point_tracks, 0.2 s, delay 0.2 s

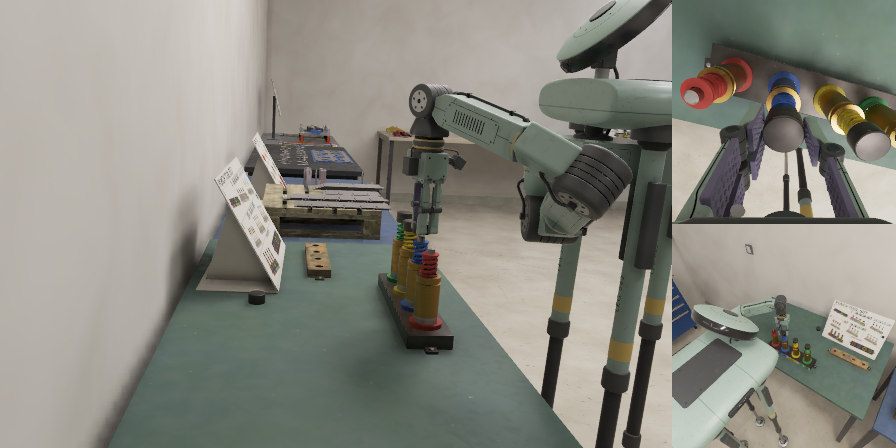R 177 -3 1278, -5 98 22, -33 -22 92, 36. Base. Camera 485, 5 -97 -22
0: (425.8, 163.7, 1.252)
1: (427.4, 224.7, 1.252)
2: (414.9, 218.8, 1.304)
base: (0.000, 0.000, 0.000)

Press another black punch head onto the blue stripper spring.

0: (425.4, 173.2, 1.256)
1: (422.8, 231.9, 1.273)
2: (418.4, 229.6, 1.291)
